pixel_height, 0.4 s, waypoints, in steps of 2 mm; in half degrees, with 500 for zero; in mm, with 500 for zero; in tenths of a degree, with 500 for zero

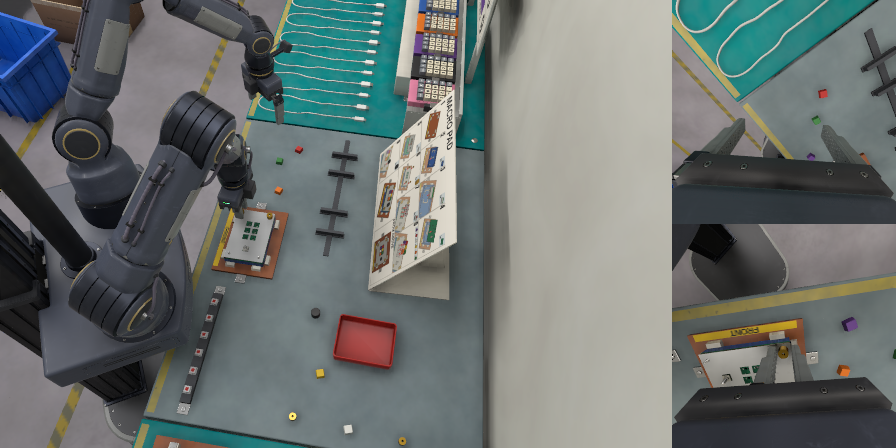R -213 1065 708, -1 100 0, 22 1 98, 21. L -163 985 982, 1 100 0, 66 -1 -75, 110. Base. Camera 1912, 2 85 53, 100 -2 0

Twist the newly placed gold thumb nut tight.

R240208423501393500500 L265106463500500500500 B500500500
